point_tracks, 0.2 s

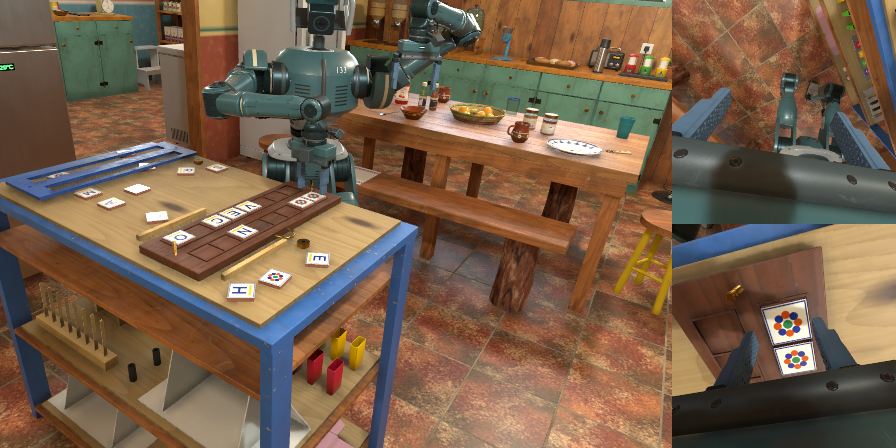R -64 -100 1319, -7 90 43, 84 29 -46, 60. L 227 -405 1441, -7 90 43, -98 3 -21, 110. Base. Camera 557, 7 -90 -43
0: (313.3, 141.7, 1.267)
1: (299.0, 181.6, 1.337)
2: (323.5, 189.2, 1.300)
10: (418.6, 40.4, 1.389)
11: (391.5, 83.3, 1.427)
12: (433.6, 84.7, 1.455)
base: (0.000, 0.000, 0.000)

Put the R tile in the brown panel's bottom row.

0: (303.9, 131.1, 1.268)
1: (288.7, 171.5, 1.338)
2: (315.7, 178.9, 1.302)
10: (418.5, 40.4, 1.389)
11: (391.5, 83.3, 1.428)
12: (433.6, 84.7, 1.455)
